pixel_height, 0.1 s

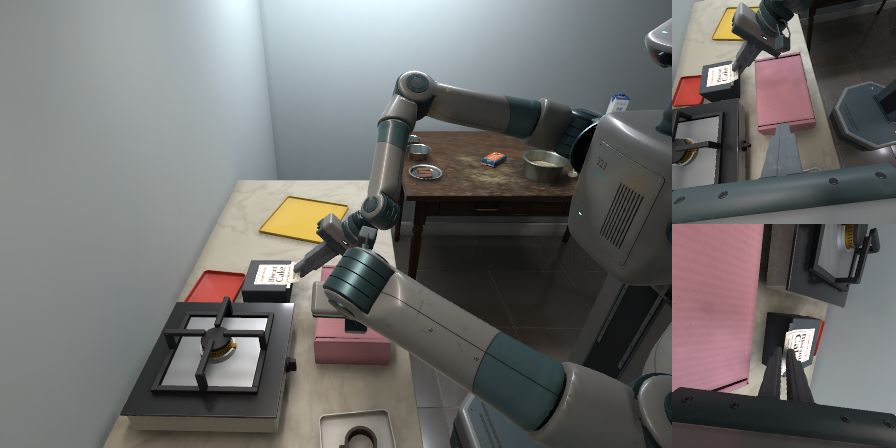R -98 649 776, -74 67 2, -67 -74 2, 8. L 24 538 513, 0 82 58, 100 3 -4, 0. Base. Camera 740, -1 55 83, 100 1 0

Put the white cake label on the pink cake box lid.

R299269091500500500498 L352315201500500500502 B500500500
